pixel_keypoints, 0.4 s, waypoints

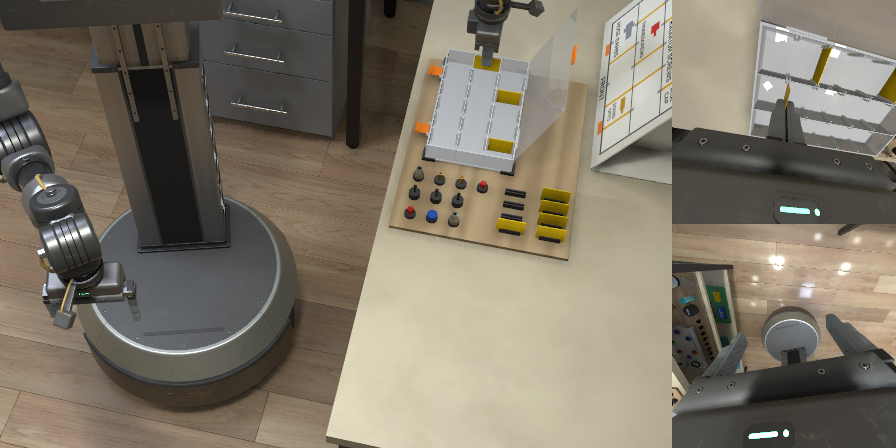R -383 146 1600, -1 57 82, -100 6 -5, 110. L 308 -337 2027, 5 58 81, -22 80 -56, 1. Base. Camera 1554, 1 -57 -82

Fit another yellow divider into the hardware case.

R248575500 L652201510647269510648261508 B500500500
